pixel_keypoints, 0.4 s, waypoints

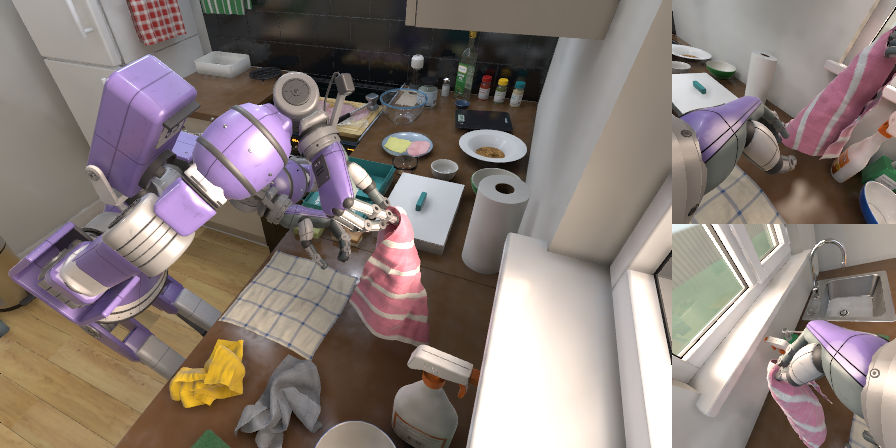R 79 -11 571, 80 49 34, -24 79 -57, 0, tips 16 42 124, 22 52 126, 4 46 125, -13 46 122. L -7 71 770, 39 91 -14, -89 33 -31, 31, tips 15 -25 124, 21 -71 126, 4 -70 125, -13 -71 121. Base. Camera 754, -5 -75 -66

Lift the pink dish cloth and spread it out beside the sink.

R487424500t505538478i496474487m502490494r500501500 L480513436495606427520587435t500502500i500499500m500500500r500500500
